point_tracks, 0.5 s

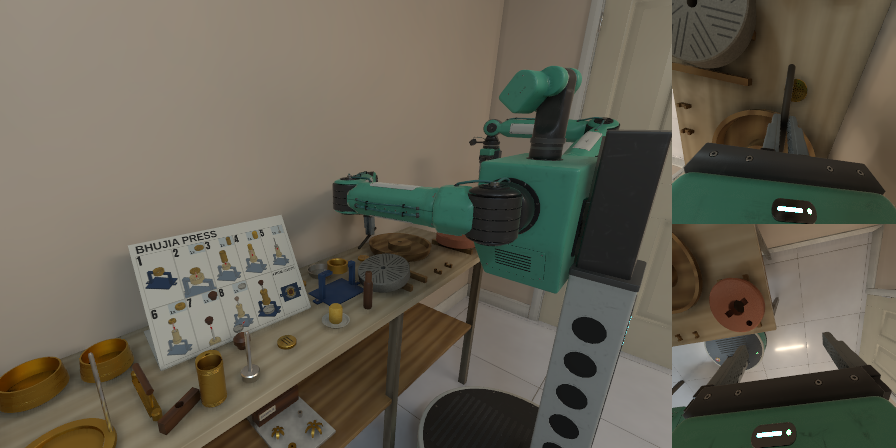R 683 -219 1491, 0 95 30, 71 -21 67, 110. L 139 32 1350, 7 99 13, -69 -4 72, 11. Base. Camera 550, 0 -95 -30
0: (489.5, 147.5, 1.456)
1: (479.9, 176.3, 1.448)
2: (491.5, 173.1, 1.535)
10: (367.2, 201.7, 1.335)
11: (366.1, 230.7, 1.362)
12: (371.9, 231.1, 1.339)
base: (0.000, 0.000, 0.000)

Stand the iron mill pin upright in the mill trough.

0: (489.6, 147.4, 1.455)
1: (479.9, 176.2, 1.448)
2: (491.5, 172.9, 1.535)
10: (373.4, 195.0, 1.344)
11: (388.8, 216.8, 1.387)
12: (390.9, 217.3, 1.368)
